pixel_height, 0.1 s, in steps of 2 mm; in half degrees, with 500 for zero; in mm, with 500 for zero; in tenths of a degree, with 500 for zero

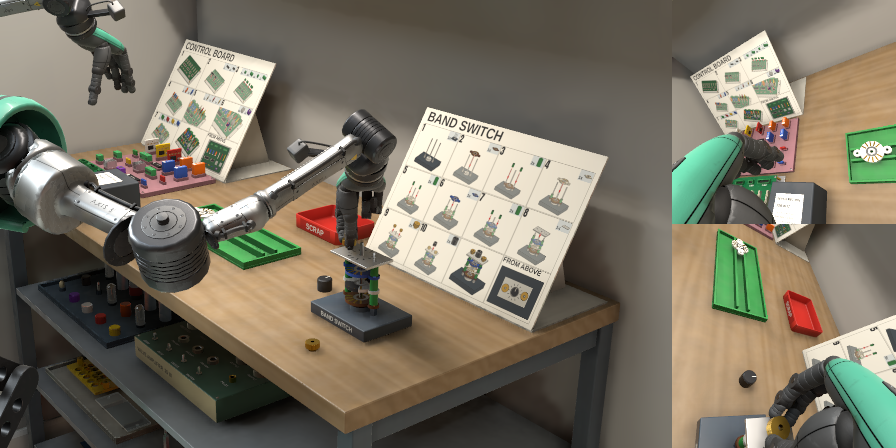R 26 550 1439, -1 100 0, -8 0 100, 13, tips 16 34 124, 24 61 125, 6 62 125, -10 40 59, -21 40 54. L -422 396 1798, 0 100 0, -39 0 -92, 96, tips 15 12 123, 21 -106 124, 4 -106 125, -13 -107 122, -28 -104 102. Base. Camera 1525, 0 34 94, 100 -1 0

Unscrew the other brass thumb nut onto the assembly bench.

R348236488500487500487t500499500i500501500m500501500r500500502l500500501 L110092564500500500500 B500500500
